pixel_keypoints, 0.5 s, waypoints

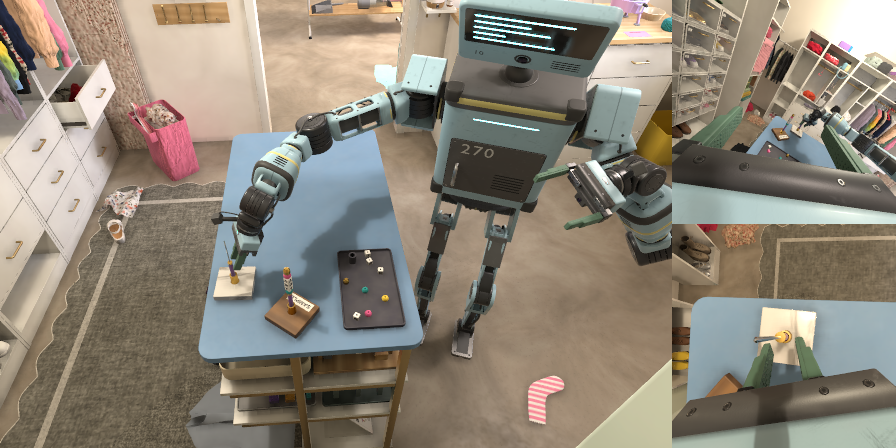R -279 103 1233, -38 75 54, -34 -66 67, 32. L 458 -49 917, -95 27 -16, -31 -83 46, 110. Base. Camera 1046, -1 -71 -71

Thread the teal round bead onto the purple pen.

R441457392431524395424505396 L766442500 B500500500
